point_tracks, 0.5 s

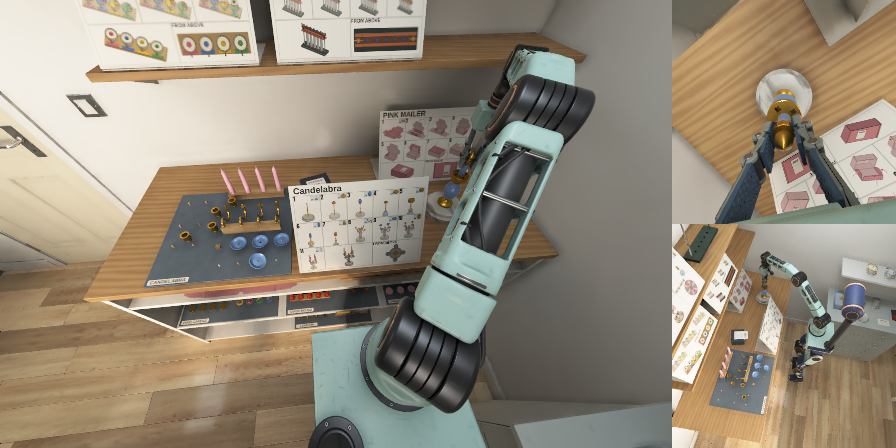R 445 -210 753, 0 61 79, -97 -19 14, 25. Base. Head -7 53. Camera 714, 0 -60 -80
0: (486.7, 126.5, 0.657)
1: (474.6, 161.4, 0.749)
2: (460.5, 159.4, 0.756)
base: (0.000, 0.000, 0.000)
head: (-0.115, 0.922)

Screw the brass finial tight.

0: (486.6, 126.1, 0.657)
1: (476.2, 160.6, 0.750)
2: (458.6, 159.4, 0.754)
